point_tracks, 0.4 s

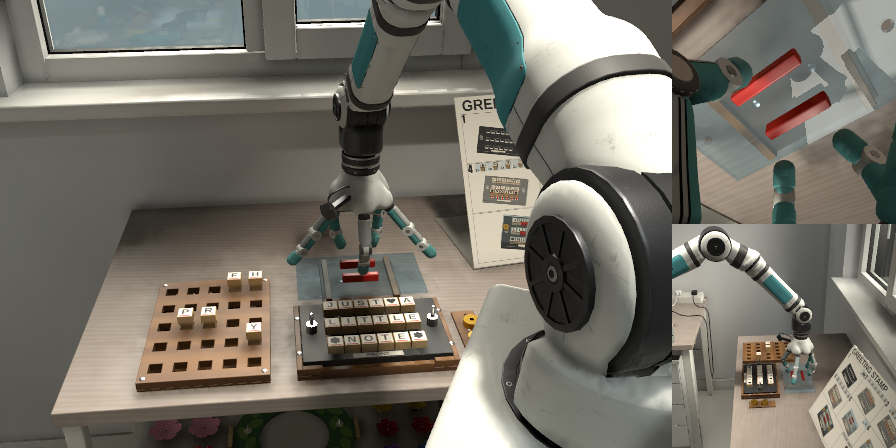R 39 46 1074, 1 88 47, -9 -47 88, 76, tips 0 -46 147, 112 -36 130, 27 37 147, -27 37 147, -111 -36 131. Base. Camera 1350, -1 -88 -48
0: (359.4, 184.8, 1.018)
1: (362.3, 265.5, 1.032)
2: (355.2, 236.4, 1.116)
3: (0.000, -0.046, 0.147)
4: (0.112, -0.036, 0.130)
5: (0.027, 0.037, 0.147)
6: (-0.027, 0.037, 0.147)
7: (-0.111, -0.036, 0.131)
base: (0.000, 0.000, 0.000)

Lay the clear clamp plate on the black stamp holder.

0: (359.4, 189.7, 1.021)
1: (362.2, 270.0, 1.036)
2: (355.1, 240.3, 1.120)
4: (0.113, -0.037, 0.129)
7: (-0.112, -0.037, 0.129)
